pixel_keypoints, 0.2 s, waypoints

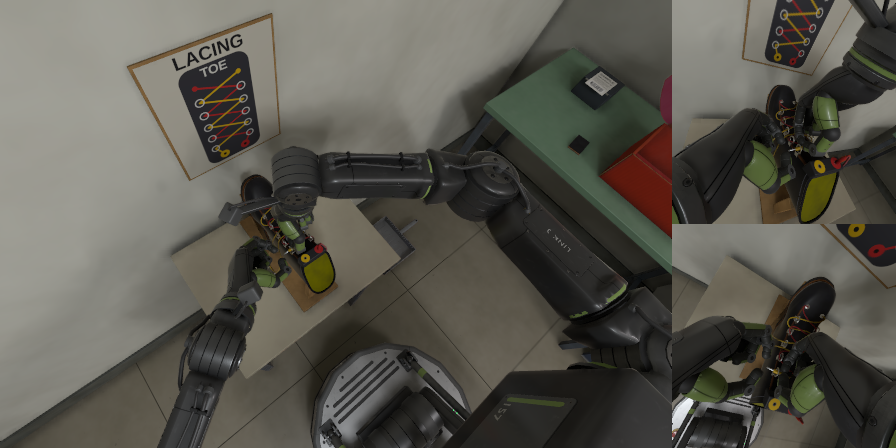R -77 46 652, 19 79 58, -43 -47 77, 0, tips 18 37 106, 20 53 108, 7 44 66, -10 42 59, -21 41 53. L -105 61 647, 61 -17 77, 62 70 -34, 6, tips 18 -32 106, 18 -62 108, 6 -44 74, -10 -40 66, -22 -39 59. Base. Camera 800, 11 -42 -90

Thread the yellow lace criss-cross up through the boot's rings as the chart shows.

R442457500t501503499i500497498m500500501r499500500l500500500 L394568497449551502443539499t500500500i500500500m500500499r500500500l500500500 B500500500
